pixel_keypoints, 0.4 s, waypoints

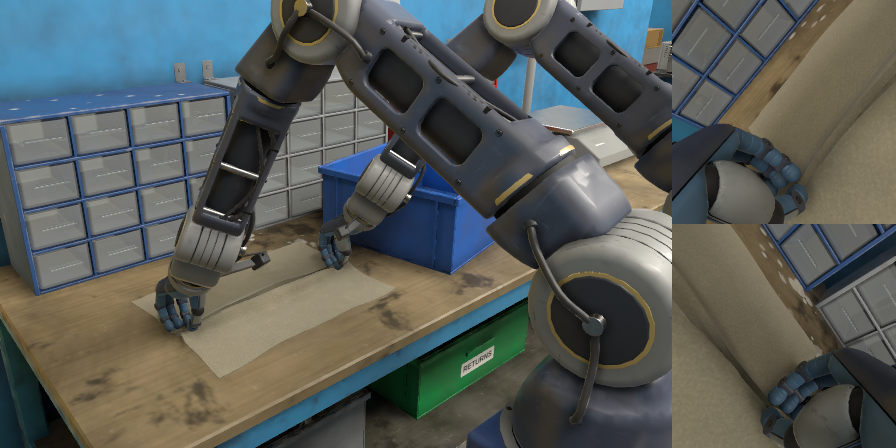R 1 75 1099, 1 90 43, -66 -31 68, 7, tips 14 35 100, 18 53 103, 4 57 103, -10 58 102. L -222 153 904, 0 91 42, 69 31 -66, 7, tips 14 -35 100, 18 -52 103, 4 -58 103, -10 -58 102. Camera 1393, 0 -93 -38

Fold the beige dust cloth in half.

R500474500503565503497559499t500506499i500493500m500495500r500493500 L346551500358659503351650498t500493498i500506499m500507500r500507500
